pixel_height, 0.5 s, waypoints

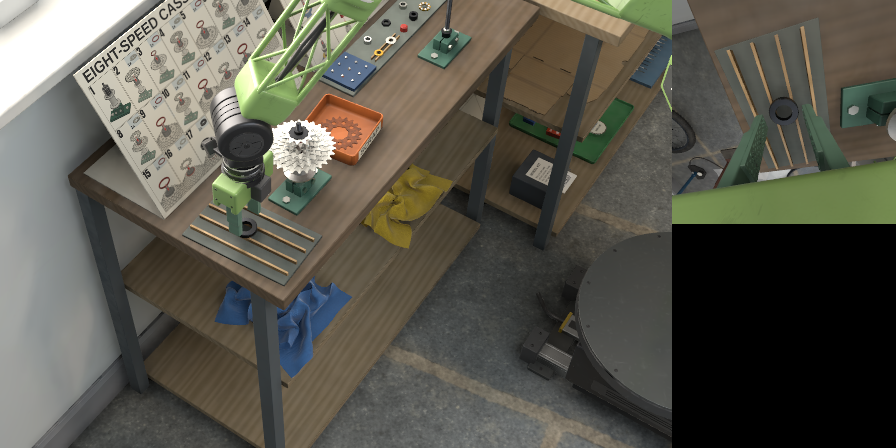R -143 1391 1135, -4 100 2, 51 0 86, 46. Base. Camera 1427, 1 78 63, 100 -1 0

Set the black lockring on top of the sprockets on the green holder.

R245229012 B500500500
